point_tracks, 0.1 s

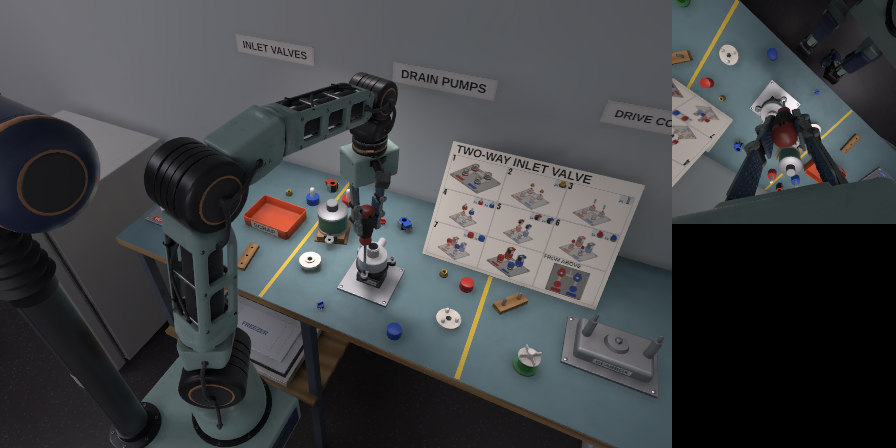R 64 -5 931, 2 74 67, -88 33 -34, 31. Base. Camera 868, -2 -74 -68
0: (367.5, 173.8, 0.851)
1: (376.0, 216.8, 0.940)
2: (355.3, 224.8, 0.923)
base: (0.000, 0.000, 0.000)

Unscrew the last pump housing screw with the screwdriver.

0: (367.9, 174.1, 0.853)
1: (369.1, 218.5, 0.939)
2: (364.0, 223.9, 0.927)
